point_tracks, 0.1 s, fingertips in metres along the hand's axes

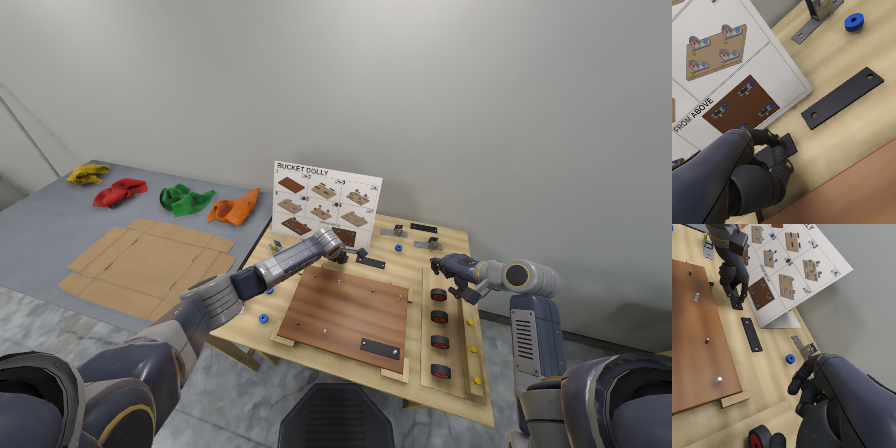R 308 169 646, -1 66 75, -42 -68 60, 27, tips 16 18 107, 16 76 107, 6 44 74, -10 40 66, -22 39 59. L 4 159 830, -6 81 58, -25 55 -80, 0, tips 33 -78 94, 28 -109 122, 6 -40 64, -10 -38 58, -22 -38 54. Base. Head 0 49. Camera 758, 0 -66 -75
0: (459.2, 259.2, 0.556)
1: (447.5, 288.6, 0.632)
2: (436.0, 274.9, 0.660)
3 thumb: (0.016, 0.018, 0.107)
4 index: (0.016, 0.076, 0.107)
5 middle: (0.006, 0.044, 0.074)
6 ring: (-0.010, 0.040, 0.066)
7 little: (-0.022, 0.039, 0.059)
10: (338.4, 240.9, 0.761)
11: (335.5, 267.7, 0.822)
12: (336.8, 263.9, 0.838)
13 thumb: (0.033, -0.078, 0.094)
14 index: (0.028, -0.109, 0.122)
15 middle: (0.006, -0.040, 0.064)
16 ring: (-0.010, -0.038, 0.058)
17 little: (-0.022, -0.038, 0.054)
base: (0.000, 0.000, 0.000)
head: (0.002, 0.850)

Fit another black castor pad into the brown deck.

0: (459.1, 259.1, 0.556)
1: (447.5, 288.5, 0.632)
2: (435.9, 274.7, 0.661)
7 little: (-0.021, 0.039, 0.059)
10: (345.2, 242.9, 0.760)
11: (341.7, 269.9, 0.820)
12: (342.9, 266.2, 0.836)
13 thumb: (0.033, -0.078, 0.095)
14 index: (0.030, -0.108, 0.122)
17 little: (-0.022, -0.038, 0.055)
head: (0.000, 0.849)
